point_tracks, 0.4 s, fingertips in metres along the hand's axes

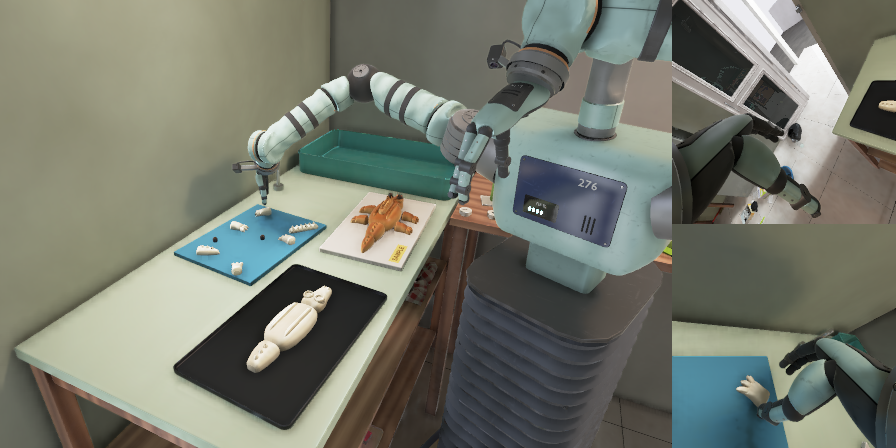R -203 -79 1292, -2 88 48, -18 -47 86, 52, tips 13 7 104, 18 72 105, 3 72 105. L 173 -51 542, -2 88 47, 74 -31 60, 81, tips 13 10 103, 18 -89 104, 3 -90 105. Base. Camera 1474, 2 -88 -47
0: (260.3, 154.3, 1.235)
1: (263.4, 200.3, 1.261)
2: (262.3, 189.5, 1.323)
3 thumb: (0.013, 0.007, 0.104)
4 index: (0.018, 0.072, 0.105)
5 middle: (0.003, 0.072, 0.105)
10: (500.3, 74.5, 0.486)
11: (503.2, 169.5, 0.572)
12: (456.5, 190.7, 0.512)
13 thumb: (0.013, 0.010, 0.103)
14 index: (0.018, -0.089, 0.104)
15 middle: (0.003, -0.090, 0.105)
base: (0.000, 0.000, 0.000)

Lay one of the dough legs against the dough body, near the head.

0: (260.4, 159.5, 1.240)
1: (263.5, 204.9, 1.268)
2: (262.5, 194.5, 1.327)
3 thumb: (0.013, 0.010, 0.105)
4 index: (0.018, 0.068, 0.105)
5 middle: (0.003, 0.068, 0.105)
10: (500.4, 74.6, 0.486)
11: (503.3, 169.5, 0.572)
12: (456.5, 190.8, 0.512)
